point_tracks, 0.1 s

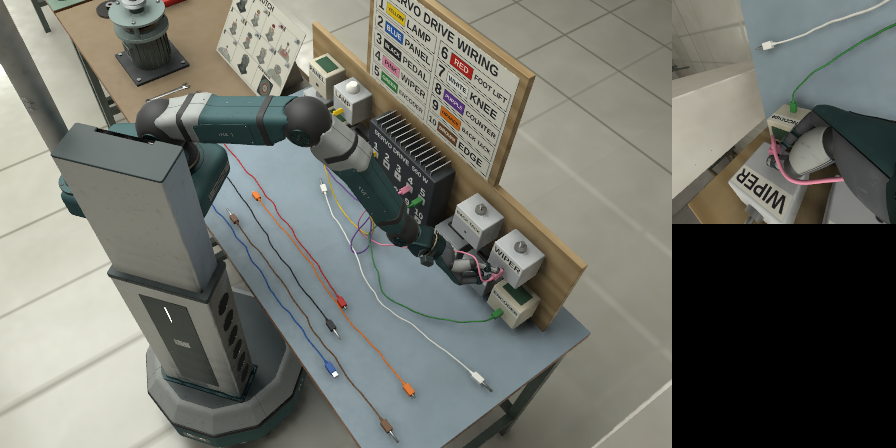R 365 113 1377, 97 4 -23, 14 71 69, 2, tips 20 35 125, 16 58 126, 6 45 62. Base. Camera 2158, 0 -59 -80
0: (440.0, 268.7, 1.404)
1: (492.7, 268.4, 1.369)
2: (492.2, 274.7, 1.384)
3: (0.020, 0.035, 0.125)
4: (0.016, 0.058, 0.126)
5: (0.006, 0.045, 0.062)
base: (0.000, 0.000, 0.000)

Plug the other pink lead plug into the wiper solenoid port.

0: (446.4, 266.1, 1.407)
1: (499.1, 265.2, 1.373)
2: (498.7, 270.9, 1.387)
3: (0.019, 0.065, 0.111)
4: (0.022, 0.028, 0.111)
